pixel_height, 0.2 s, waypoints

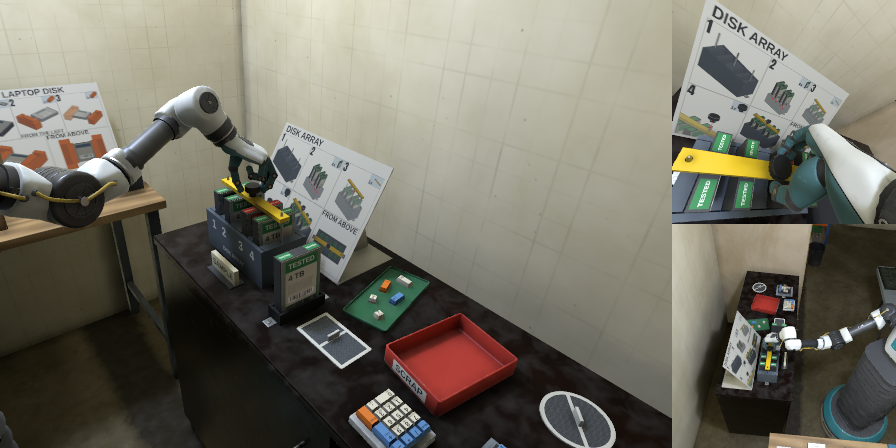R -175 442 960, -1 100 0, 95 1 32, 37, tips 15 22 124, 24 75 126, 5 74 125, -9 40 64, -21 39 57. Base. Camera 638, 3 48 87, 100 -6 0

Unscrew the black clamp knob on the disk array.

R250185197499540498493t500503501i500494500m501496501r499500503l500500503 B500500500
